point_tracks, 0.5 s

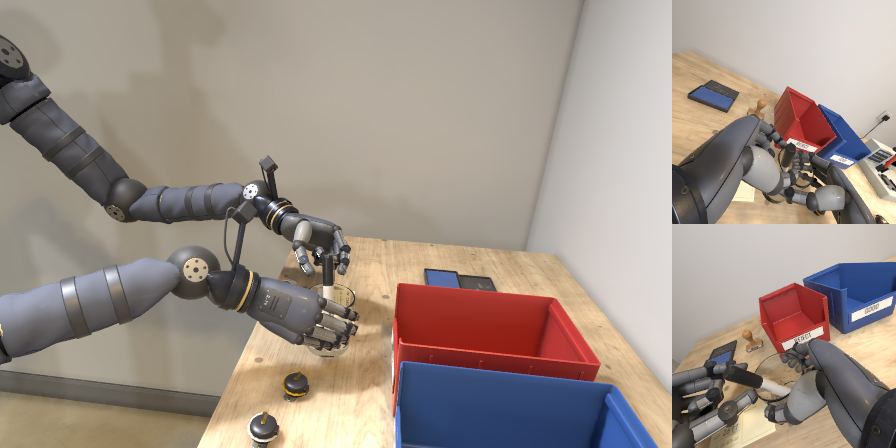R -11 135 686, 48 29 83, 79 26 -55, 71, tips 15 4 124, 21 90 125, 4 90 125, -13 88 122, -28 86 109. L -17 73 707, 14 70 -70, -99 3 -17, 22, tips 15 -21 124, 15 -72 126, 6 -43 71, -10 -41 61, -22 -40 55. Camera 452, 5 -92 -38
0: (284.6, 297.0, 0.586)
1: (306.5, 298.0, 0.711)
2: (351.4, 319.3, 0.661)
3: (0.015, 0.004, 0.124)
4: (0.021, 0.090, 0.125)
5: (0.004, 0.090, 0.125)
6: (-0.013, 0.088, 0.122)
7: (-0.028, 0.086, 0.109)
10: (316.5, 217.1, 0.792)
11: (312.1, 268.1, 0.704)
12: (337.3, 266.8, 0.711)
13: (0.015, -0.021, 0.124)
14: (0.015, -0.072, 0.126)
15: (0.006, -0.043, 0.071)
16: (-0.010, -0.041, 0.061)
17: (-0.022, -0.040, 0.055)

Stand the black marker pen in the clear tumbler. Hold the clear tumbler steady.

0: (284.6, 297.0, 0.586)
1: (301.9, 295.9, 0.716)
2: (356.9, 322.0, 0.655)
3: (0.015, -0.009, 0.124)
4: (0.021, 0.099, 0.126)
5: (0.004, 0.103, 0.125)
6: (-0.013, 0.101, 0.122)
7: (-0.028, 0.099, 0.105)
10: (316.5, 215.2, 0.795)
11: (301.4, 266.4, 0.704)
12: (347.7, 264.0, 0.716)
13: (0.015, 0.002, 0.124)
14: (0.015, -0.096, 0.126)
15: (0.006, -0.043, 0.073)
16: (-0.010, -0.041, 0.064)
17: (-0.021, -0.039, 0.059)
